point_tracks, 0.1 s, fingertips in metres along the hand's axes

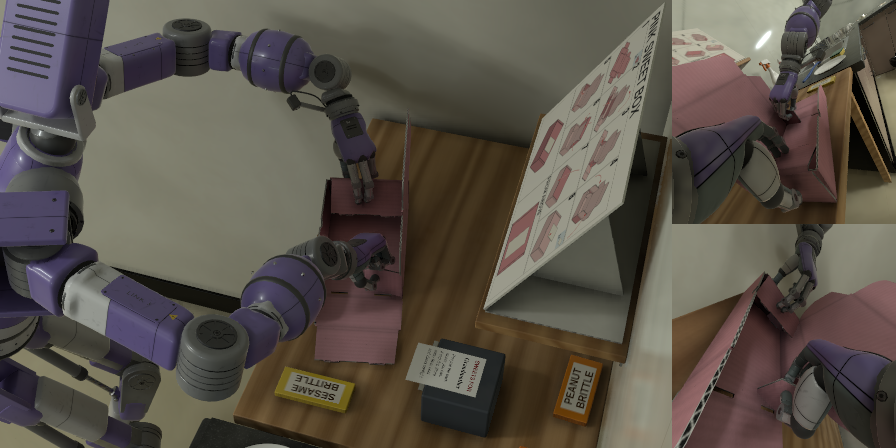R 80 96 1864, 46 61 64, 38 -79 48, 0, tips 15 37 105, 19 50 108, 7 46 61, -10 43 56. L 37 -68 1982, 13 83 54, -35 -47 81, 56, tips 15 -12 124, 24 -82 126, 7 -84 126, -10 -40 66. Base. Camera 2304, -4 -68 -73
0: (349.1, 236.3, 1.787)
1: (377.6, 281.6, 1.859)
2: (381.6, 272.4, 1.869)
3 thumb: (0.015, 0.037, 0.105)
4 index: (0.019, 0.050, 0.108)
5 middle: (0.007, 0.046, 0.061)
6 ring: (-0.010, 0.043, 0.056)
10: (346.7, 131.7, 1.917)
11: (347.5, 178.3, 2.013)
12: (362.0, 196.2, 1.951)
13 thumb: (0.015, -0.012, 0.124)
14 index: (0.024, -0.082, 0.126)
15 middle: (0.007, -0.084, 0.126)
16 ring: (-0.010, -0.040, 0.066)
base: (0.000, 0.000, 0.000)

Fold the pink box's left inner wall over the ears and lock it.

0: (349.6, 242.5, 1.798)
1: (377.0, 287.7, 1.870)
2: (381.0, 278.6, 1.880)
3 thumb: (0.022, 0.059, 0.089)
4 index: (0.024, 0.030, 0.090)
5 middle: (0.007, 0.045, 0.062)
6 ring: (-0.010, 0.042, 0.056)
10: (345.5, 136.4, 1.916)
11: (351.3, 180.7, 2.013)
12: (362.0, 198.8, 1.958)
13 thumb: (0.015, -0.016, 0.124)
14 index: (0.024, -0.077, 0.126)
15 middle: (0.006, -0.083, 0.125)
